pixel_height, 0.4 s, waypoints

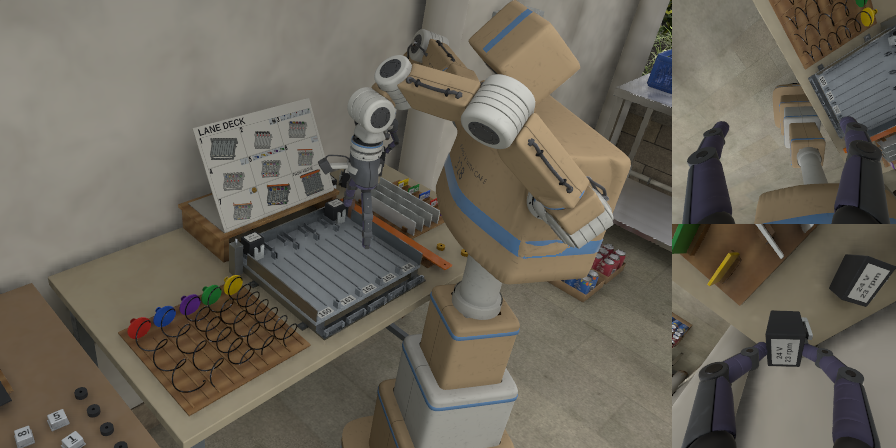R 249 989 2006, 0 96 26, -100 0 0, 36, tips 0 -26 146, 0 27 146. L 104 675 1044, 0 100 0, -22 0 97, 126, tips 0 75 146, 0 -74 147. Base. Camera 1105, 5 55 83, 100 -9 0

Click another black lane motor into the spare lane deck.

R390144176499500500485t500520493i500470489 L356219430 B500500500
